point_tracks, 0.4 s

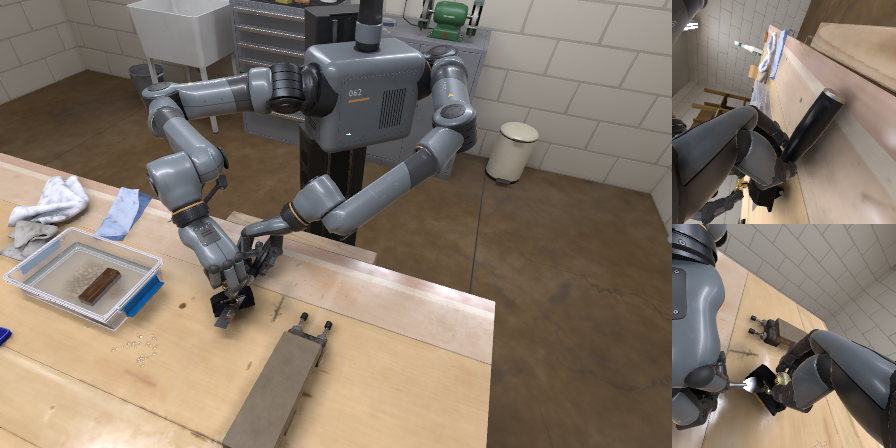R -206 112 736, -2 80 60, 70 44 -57, 16, tips 17 30 123, 25 63 124, 6 63 123, -13 42 57. L -177 94 839, -26 95 19, 96 28 -8, 15, tips 17 -29 123, 25 -62 125, 6 -59 124, -14 -42 57. Camera 1570, 5 -74 -67
0: (217.9, 232.4, 0.664)
1: (223.1, 276.5, 0.746)
2: (233.2, 286.4, 0.725)
3: (0.017, 0.030, 0.123)
4: (0.025, 0.063, 0.124)
5: (0.006, 0.063, 0.123)
6: (-0.013, 0.042, 0.057)
10: (266.6, 213.9, 0.816)
11: (261.7, 268.4, 0.837)
12: (246.6, 263.7, 0.840)
13: (0.017, -0.029, 0.123)
14: (0.025, -0.062, 0.125)
15: (0.006, -0.059, 0.124)
16: (-0.014, -0.042, 0.057)

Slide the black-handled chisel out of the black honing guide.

0: (217.0, 232.0, 0.662)
1: (222.5, 280.5, 0.735)
2: (233.5, 281.4, 0.734)
3: (0.020, 0.056, 0.113)
4: (0.024, 0.049, 0.120)
5: (0.006, 0.052, 0.119)
10: (266.5, 214.5, 0.816)
11: (258.4, 267.9, 0.838)
12: (249.8, 265.2, 0.839)
13: (0.023, -0.055, 0.114)
14: (0.024, -0.043, 0.118)
15: (0.006, -0.050, 0.120)
16: (-0.013, -0.042, 0.057)
